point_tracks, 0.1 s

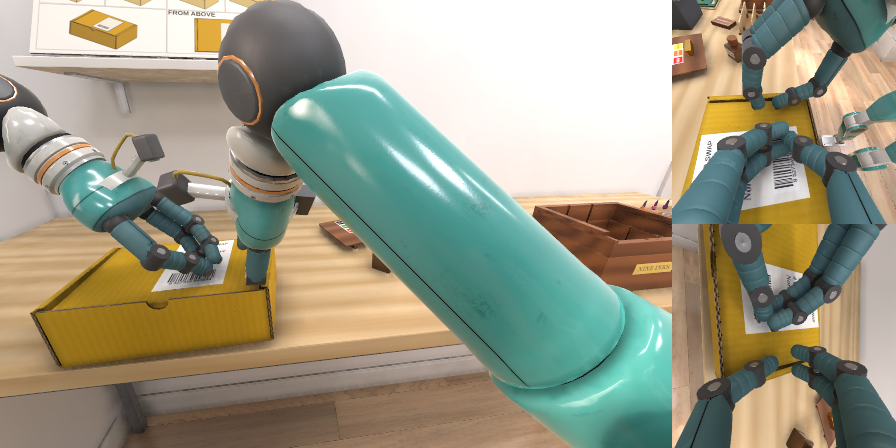R -105 36 347, -32 52 79, -15 -85 50, 13, tips 0 -15 144, 12 15 146, -12 16 147. L -159 45 328, 71 64 29, 4 36 -93, 0, tips 0 6 145, 12 -3 146, -12 -1 143. Base. Head -10 22. Camera 1057, 0 -93 -37
0: (262.6, 194.4, 0.252)
1: (251.9, 263.6, 0.339)
2: (252.0, 239.9, 0.355)
3: (0.000, -0.015, 0.144)
4: (0.012, 0.015, 0.146)
5: (-0.012, 0.016, 0.147)
10: (106.4, 192.6, 0.294)
11: (198.1, 264.7, 0.319)
12: (204.9, 256.5, 0.338)
13: (0.000, 0.006, 0.145)
14: (0.012, -0.003, 0.146)
15: (-0.012, -0.001, 0.143)
base: (0.000, 0.000, 0.000)
head: (-0.177, 0.381)

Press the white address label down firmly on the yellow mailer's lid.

0: (263.6, 206.6, 0.258)
1: (253.5, 283.7, 0.337)
2: (253.5, 240.0, 0.368)
3: (0.000, -0.042, 0.150)
4: (0.012, 0.016, 0.146)
10: (118.3, 191.6, 0.316)
11: (203.0, 259.2, 0.341)
12: (209.1, 251.7, 0.360)
13: (0.000, 0.004, 0.144)
14: (0.012, -0.001, 0.145)
15: (-0.012, -0.006, 0.146)
